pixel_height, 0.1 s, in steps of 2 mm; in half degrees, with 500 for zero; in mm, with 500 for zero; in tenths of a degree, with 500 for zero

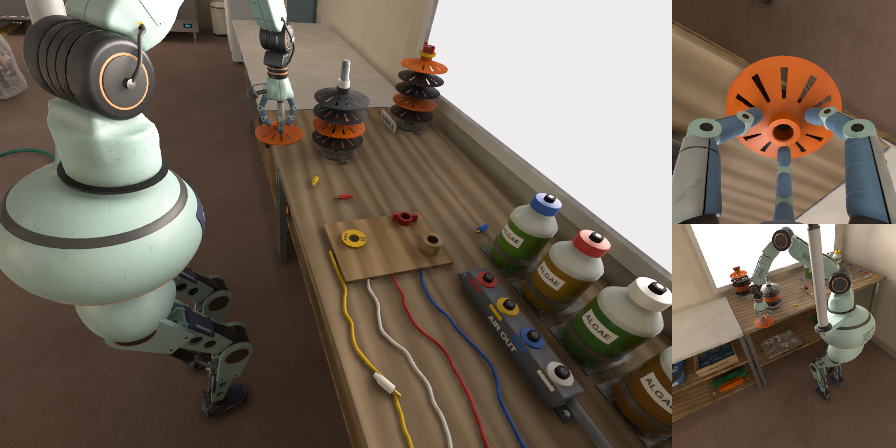R -134 491 993, 0 100 0, -27 0 96, 56, tips 0 -36 147, 31 18 147, -31 18 147. Base. Camera 1324, 7 67 74, 99 -10 0

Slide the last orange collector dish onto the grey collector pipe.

R278123417500500500492t500506500i495497500m505497500 B500500500
